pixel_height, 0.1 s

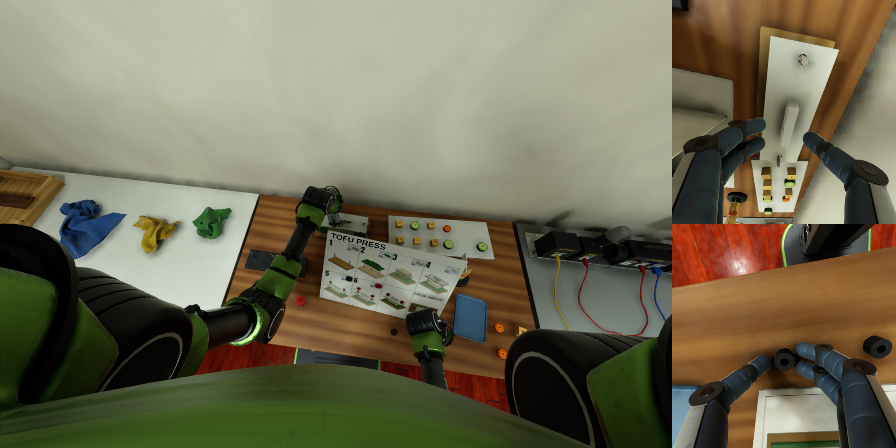R 303 939 70, 0 100 0, -98 0 20, 26, tips 0 -23 145, 12 22 146, -12 20 147. L 11 829 485, 25 97 1, 11 -4 99, 40, tips 0 30 145, 12 -28 146, -12 -28 146. Base. Camera 956, 0 88 48, 100 0 0

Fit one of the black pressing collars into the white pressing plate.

R424336017500500500491t500505500i500495500m500494500 L331216145512481496516t500507500i500491500m500492500 B500500500
